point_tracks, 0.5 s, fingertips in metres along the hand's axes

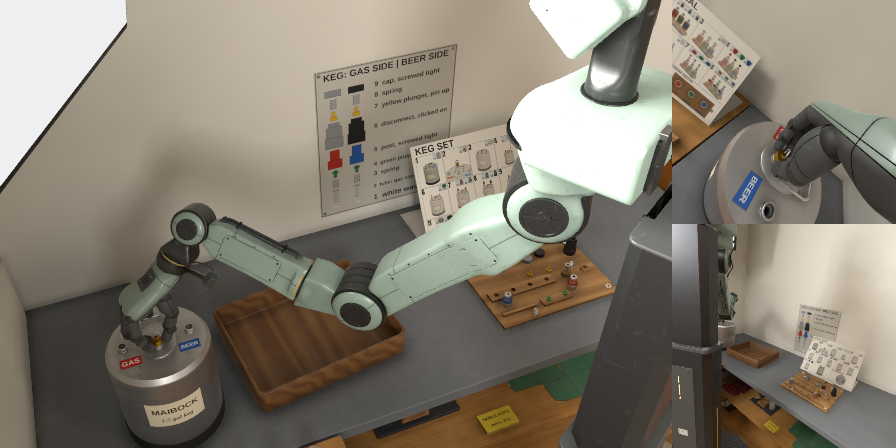R -357 227 1439, 3 77 64, -88 32 -34, 16, tips 19 36 149, 31 72 150, 8 71 150, -13 48 80. Base. Camera 2115, -3 -77 -64
0: (143.0, 294.7, 1.362)
1: (163.8, 333.8, 1.445)
2: (146.1, 340.6, 1.432)
3 thumb: (0.019, 0.036, 0.149)
4 index: (0.031, 0.072, 0.150)
5 middle: (0.008, 0.071, 0.150)
6 ring: (-0.013, 0.048, 0.080)
base: (0.000, 0.000, 0.000)

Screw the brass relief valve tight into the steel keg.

0: (143.1, 294.3, 1.362)
1: (160.5, 336.4, 1.440)
2: (150.0, 337.6, 1.438)
3 thumb: (0.021, 0.049, 0.146)
4 index: (0.030, 0.066, 0.148)
5 middle: (0.008, 0.066, 0.147)
6 ring: (-0.013, 0.049, 0.076)
